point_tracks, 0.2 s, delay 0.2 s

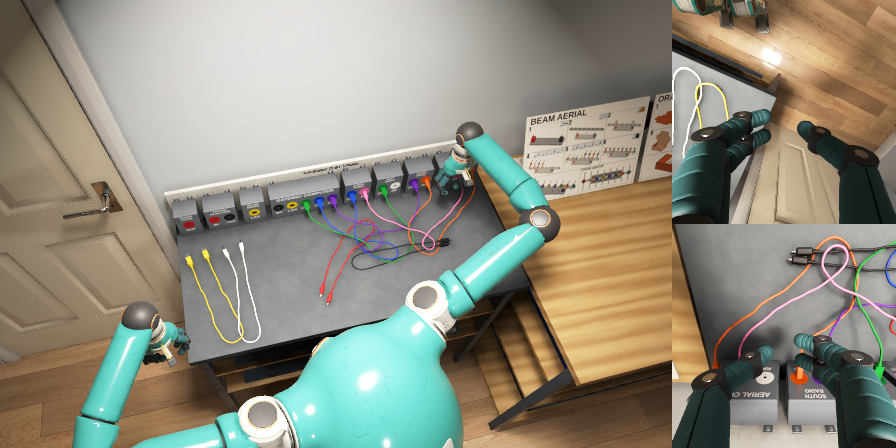R 347 -111 1538, -3 53 85, -95 24 -18, 21, tips 0 -19 145, 12 18 147, -12 19 146. L -408 316 1250, -2 52 86, -81 49 -31, 27, tips 0 23 146, 12 -21 147, -12 -21 147. Base. Camera 1384, 2 -53 -85
0: (458.6, 161.5, 1.436)
1: (455.4, 184.8, 1.542)
2: (443.2, 187.9, 1.534)
3: (0.000, -0.019, 0.145)
4: (0.012, 0.018, 0.147)
5: (-0.012, 0.019, 0.146)
10: (155.5, 335.4, 1.147)
11: (160.7, 356.7, 1.243)
12: (178.0, 346.0, 1.257)
13: (0.000, 0.023, 0.146)
14: (0.012, -0.021, 0.147)
15: (-0.012, -0.021, 0.147)
base: (0.000, 0.000, 0.000)

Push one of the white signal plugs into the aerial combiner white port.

0: (459.0, 161.6, 1.436)
1: (455.9, 184.9, 1.541)
2: (443.5, 188.0, 1.534)
4: (0.012, 0.019, 0.147)
5: (-0.012, 0.019, 0.147)
10: (155.8, 335.5, 1.147)
11: (161.0, 356.9, 1.242)
12: (178.4, 346.1, 1.257)
base: (0.012, 0.041, 0.069)
